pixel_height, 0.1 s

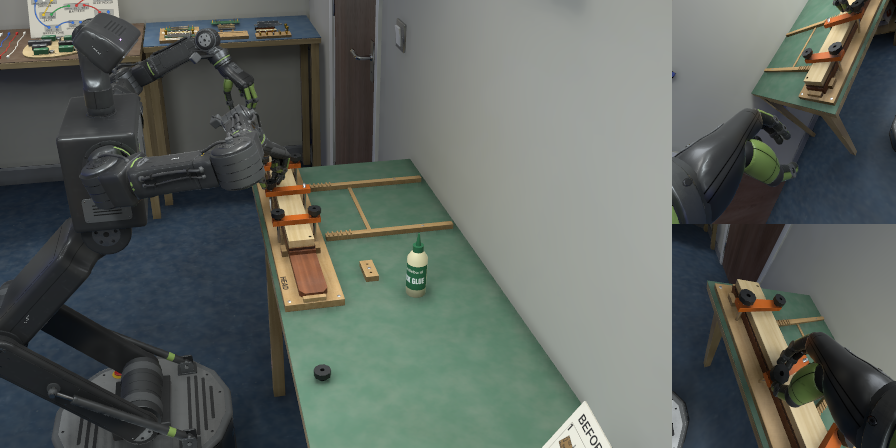R -172 808 1682, 0 100 0, 64 0 77, 25, tips 16 28 124, 23 68 125, 6 68 125, -10 42 56, -22 42 51. L -295 765 2107, 0 100 0, -92 0 40, 37, tips 15 -21 124, 23 -73 125, 6 -73 125, -10 -40 66, -22 -39 60. Base. Camera 916, 0 48 87, 100 0 0

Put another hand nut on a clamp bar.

R269180110500500500485t502513497i500490498m500494498r500499500l501499501 L239107151500500500499t500500500i500500500m500500500r500500500l500500500 B500500500
